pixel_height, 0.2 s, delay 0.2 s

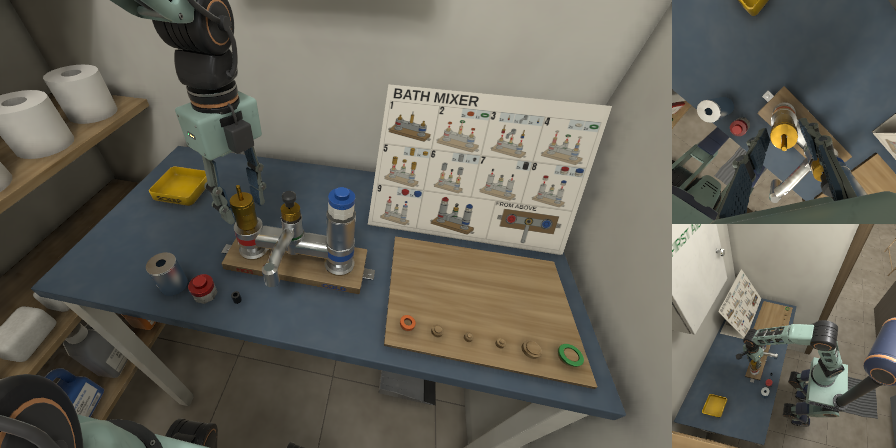R -162 378 423, 0 100 0, 66 0 75, 54. Base. Camera 528, 1 71 70, 100 -2 0

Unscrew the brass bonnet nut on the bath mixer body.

R241201150500500500460 B500500500
